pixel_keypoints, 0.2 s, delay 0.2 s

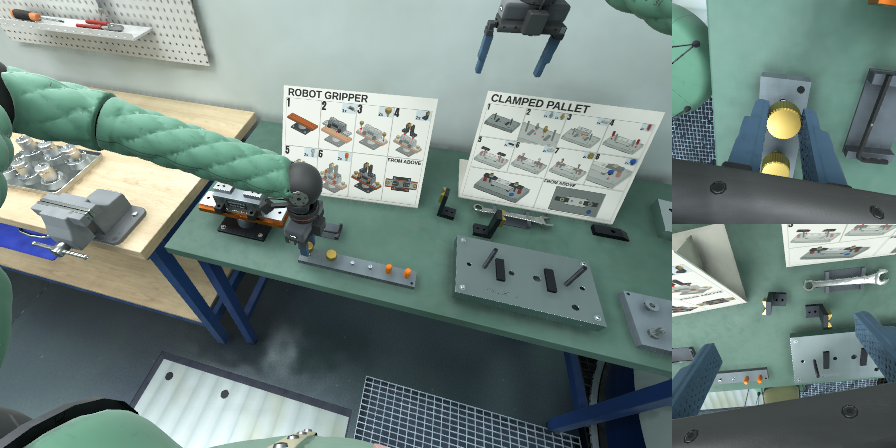R 367 -332 669, 0 65 76, 99 11 -10, 110. L -70 55 785, 0 65 76, 37 -71 60, 26. Base. Head 8 49. Camera 1547, 0 -64 -77

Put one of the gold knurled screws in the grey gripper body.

R698167498639264498702269498 L444443455453494452449502470 B500500500 E500500
